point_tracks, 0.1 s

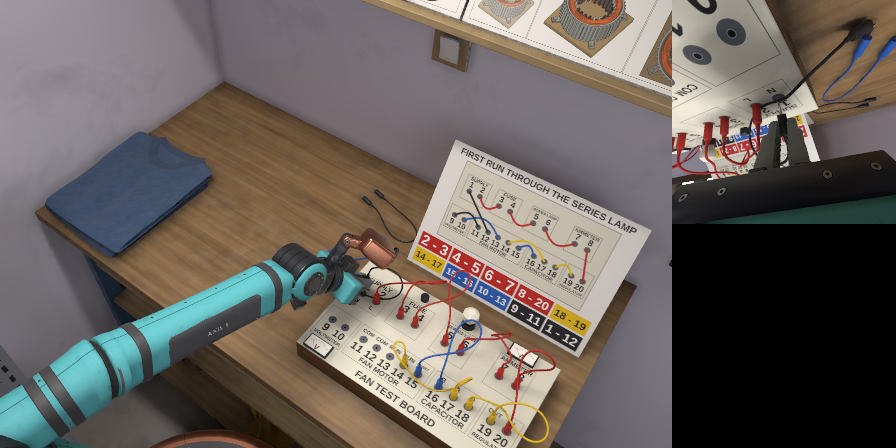R 57 117 1297, 56 14 81, -61 -59 53, 10. Camera 1153, -1 -66 -75
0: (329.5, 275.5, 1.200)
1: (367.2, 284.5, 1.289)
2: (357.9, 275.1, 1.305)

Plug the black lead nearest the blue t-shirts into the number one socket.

0: (329.5, 276.7, 1.201)
1: (366.8, 284.8, 1.292)
2: (358.3, 276.3, 1.306)
